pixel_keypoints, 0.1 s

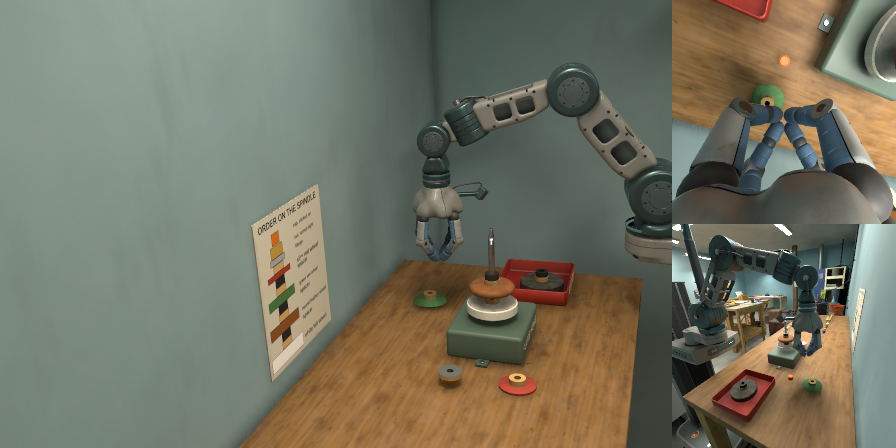R 230 65 1596, 8 94 32, -75 27 -61, 10, tips 0 -16 155, 13 0 155, 0 14 155, -13 0 155. Base. Camera 724, -8 -94 -32

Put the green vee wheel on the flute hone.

R598466501604540500597544503t500501500i498500499m500498499r502500499
